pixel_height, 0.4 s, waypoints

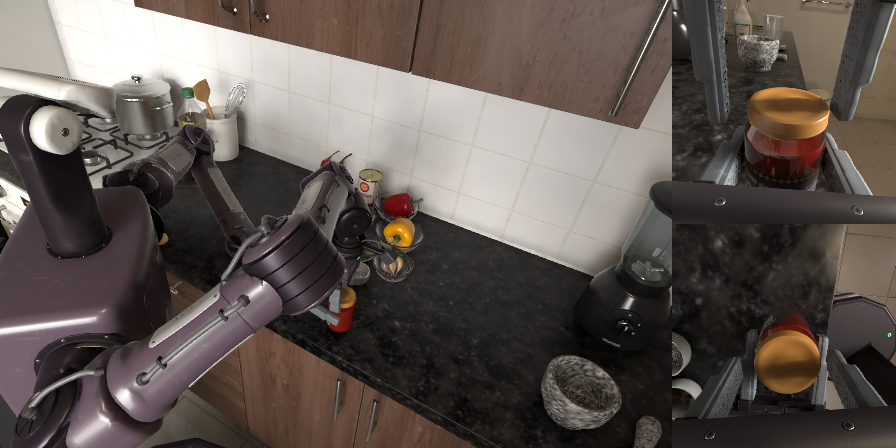R 54 671 641, -1 100 0, -37 0 -93, 76. L 58 716 636, 84 18 -51, -52 0 -85, 61. Camera 792, 4 61 79, 100 -6 0

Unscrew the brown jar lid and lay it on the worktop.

R342291121500500500460 L342308076500500500490
